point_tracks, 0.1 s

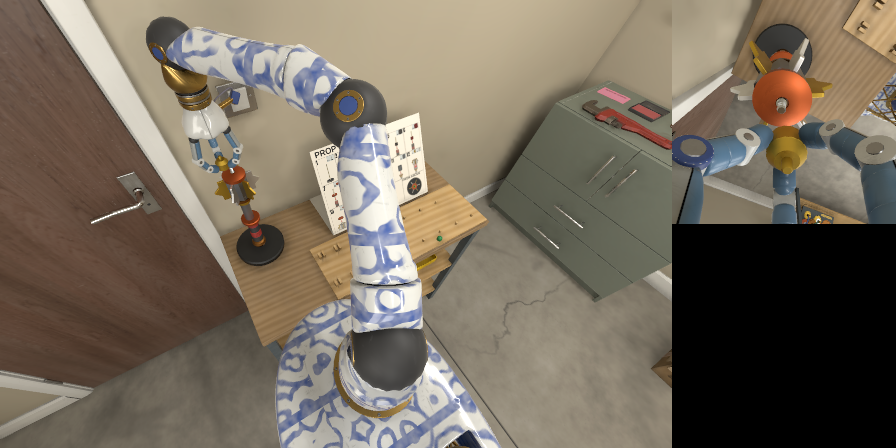R -265 -144 681, 0 59 81, 47 71 -52, 24, tips 0 -18 146, 18 11 146, -18 11 146. Base. Head -29 54. Camera 867, 0 -58 -81
0: (201.4, 114.8, 0.585)
1: (217.9, 155.2, 0.693)
2: (223.0, 166.5, 0.670)
3: (0.000, -0.018, 0.146)
4: (0.018, 0.011, 0.146)
5: (-0.018, 0.011, 0.146)
base: (0.000, 0.000, 0.000)
head: (-0.499, 0.948)

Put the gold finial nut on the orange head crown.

0: (200.9, 115.0, 0.585)
1: (218.2, 156.9, 0.689)
2: (221.6, 164.6, 0.674)
3: (0.000, -0.004, 0.139)
4: (-0.001, 0.001, 0.136)
5: (-0.001, 0.000, 0.136)
head: (-0.498, 0.946)
